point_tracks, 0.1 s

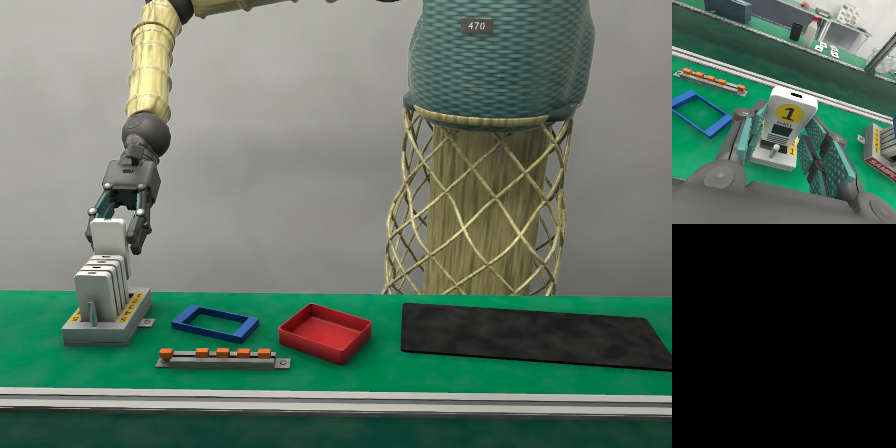R -354 21 966, -2 79 -62, -100 -2 1, 50. Base. Camera 1257, 0 -93 -37
0: (131.7, 180.4, 1.040)
1: (136.3, 236.5, 0.966)
2: (92.6, 235.5, 0.967)
base: (0.000, 0.000, 0.000)

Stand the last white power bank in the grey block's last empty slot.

0: (133.1, 195.5, 1.051)
1: (134.6, 252.0, 0.977)
2: (97.5, 251.1, 0.977)
